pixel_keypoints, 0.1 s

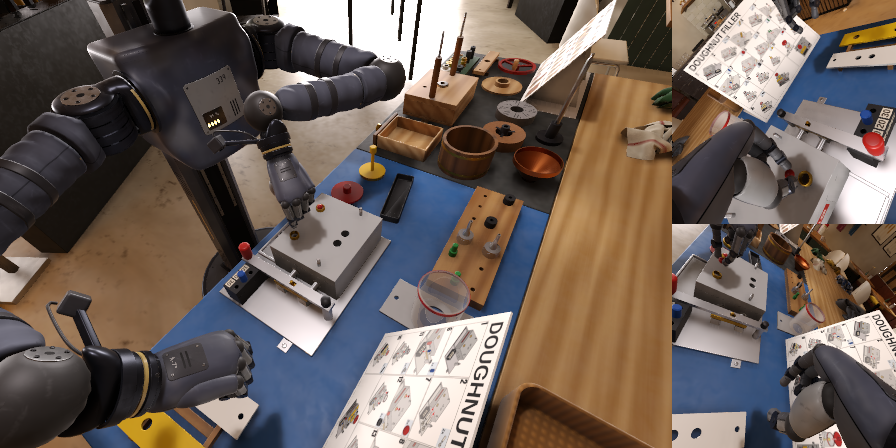R -150 210 437, 5 66 75, 84 -44 32, 18, tips 15 24 124, 15 70 125, 6 44 74, -10 40 66, -21 38 59. L -94 -9 668, 6 66 75, -43 -66 62, 2, tips 15 -34 124, 16 -57 125, 7 -45 63, -10 -43 56, -22 -41 51. Base. Camera 625, -5 -66 -75

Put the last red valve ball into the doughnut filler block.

R359674500378737499407710502t500499500i500500500m500500500r500500500l500500500 L445437519453497513456503520t501489497i502510496m500500500r500501500l501501500 B500500500
